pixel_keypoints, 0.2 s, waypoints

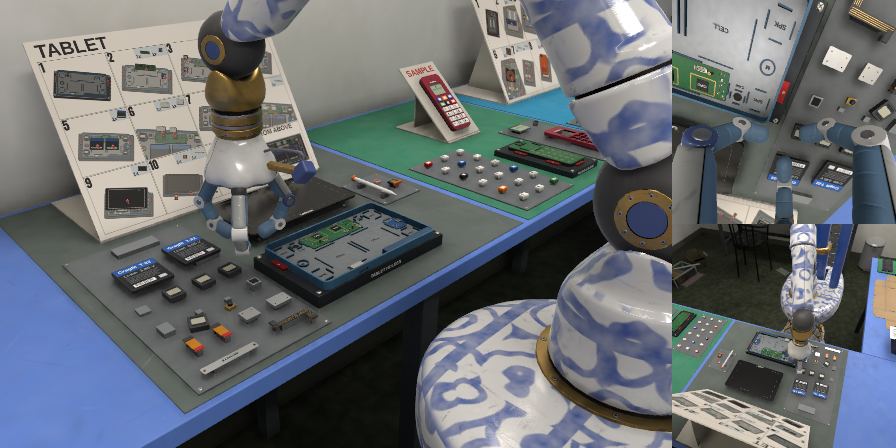R -117 22 800, -1 88 47, -83 25 -49, 37, tips 0 -26 133, 23 13 133, -23 13 132. Base. Camera 419, -1 -89 -45

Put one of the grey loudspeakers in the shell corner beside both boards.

R387404488413523493374546479t500500500i500501500m500500500 B500500500
